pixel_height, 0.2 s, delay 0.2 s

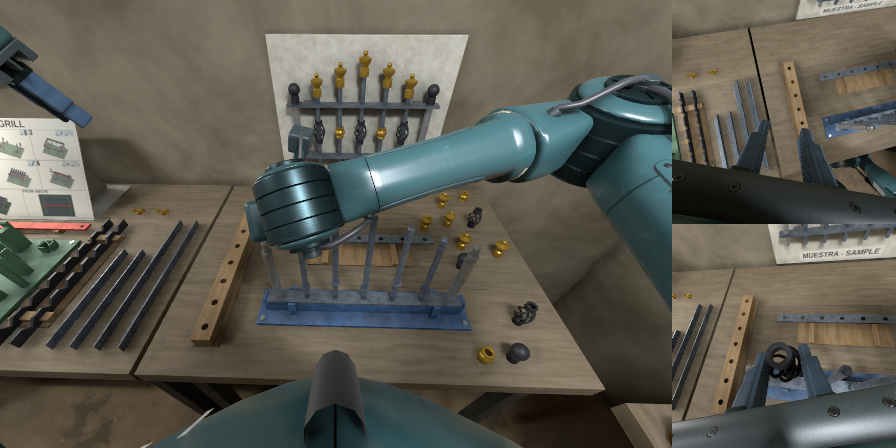R -65 282 311, -16 70 70, 97 -1 24, 33. L -376 139 375, 19 90 39, 90 0 -44, 33. Base. Head 0 43. Camera 561, 0 69 73, 100 0 0

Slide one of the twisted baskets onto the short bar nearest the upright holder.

R295222271500500500467 L068113422 B500500500
